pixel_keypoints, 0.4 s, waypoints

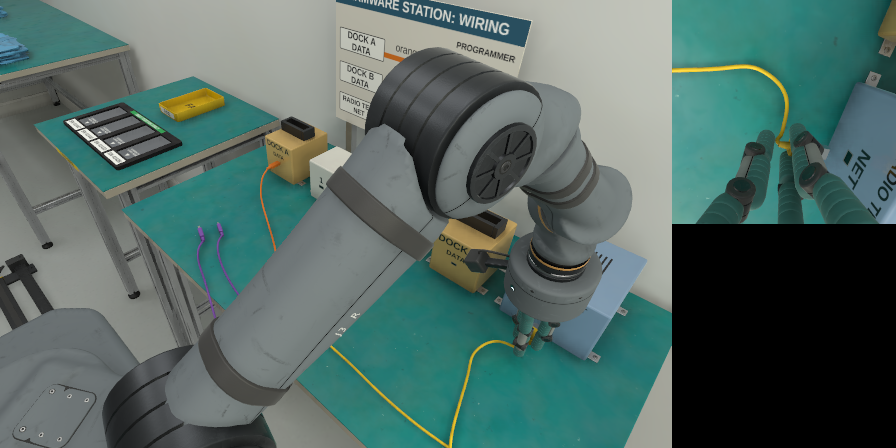R 286 177 660, 14 67 73, -27 -68 68, 18. Base. Camera 611, 0 -77 -64

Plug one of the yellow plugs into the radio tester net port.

R704607501692680510684663492
